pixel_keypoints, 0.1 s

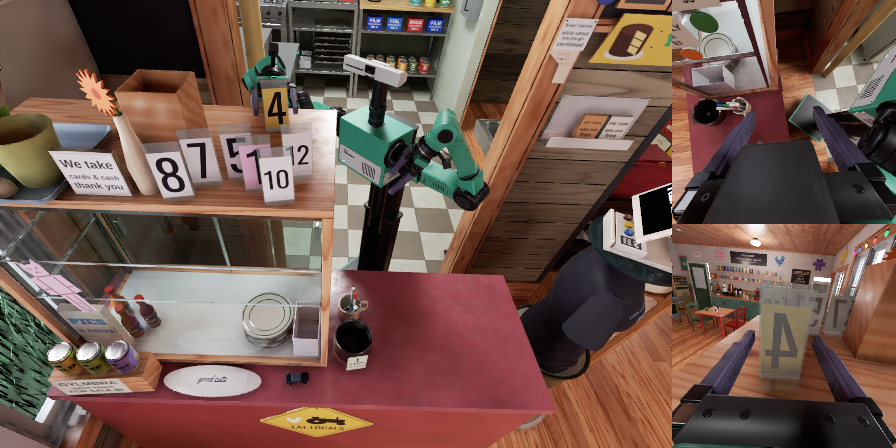R -143 -271 821, 16 73 -67, -99 9 -14, 80. L 180 -138 1101, -52 51 69, 10 -76 64, 80. Camera 2107, 4 -70 -71

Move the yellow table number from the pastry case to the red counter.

R437293499452328496427329503 L581398500
